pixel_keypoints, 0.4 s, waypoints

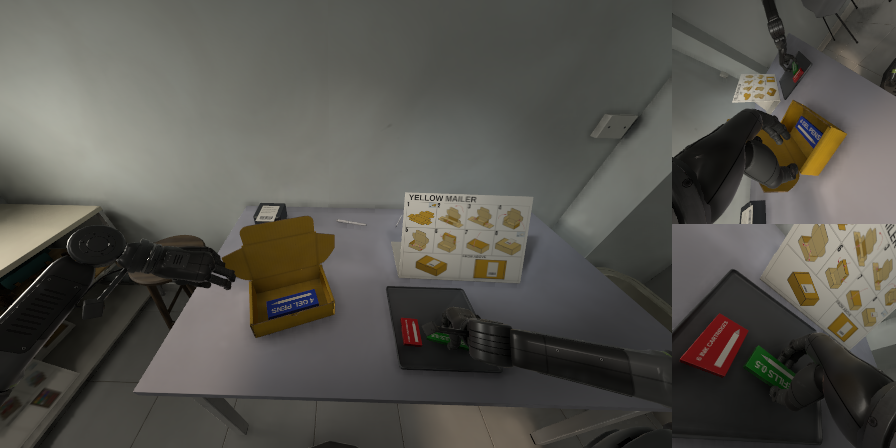R 315 311 621, 7 80 60, 24 -60 76, 35, tips 16 22 124, 24 73 125, 7 72 126, -10 40 60, -21 40 54. L -288 145 541, 14 53 84, -99 11 10, 39, tips 14 -20 124, 24 -74 125, 6 -74 125, -10 -40 66, -22 -39 59. Base. Head -15 36. Camera 643, 1 -79 -62

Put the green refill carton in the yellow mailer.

R622600430611653445609632431t501511498i499496499m500492498r500502496l500501498 L345560501372589500391586501t500500500i500500500m500500500r500500499l500500500 B500500500
